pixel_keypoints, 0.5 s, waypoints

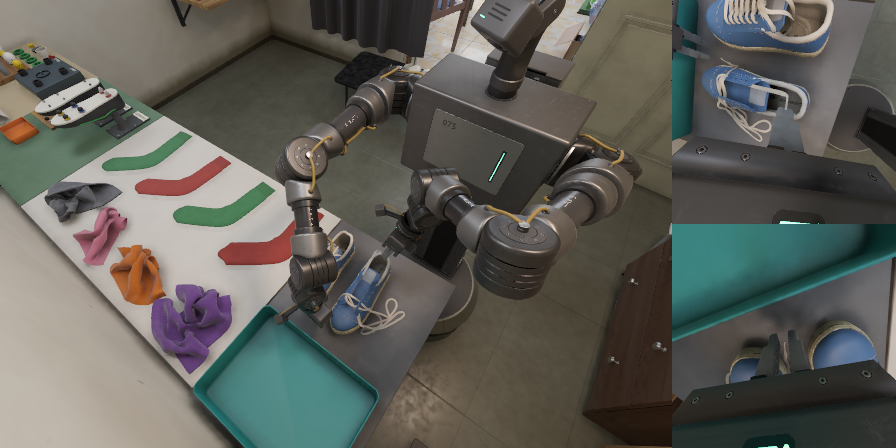R -59 265 892, 4 56 82, -72 -56 41, 14. L 141 84 880, -32 57 75, 58 -51 63, 0. Base. Camera 920, -4 -56 -83

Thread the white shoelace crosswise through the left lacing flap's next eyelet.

R474612487483642488475629489 L569507500551539503546547497 B500500500
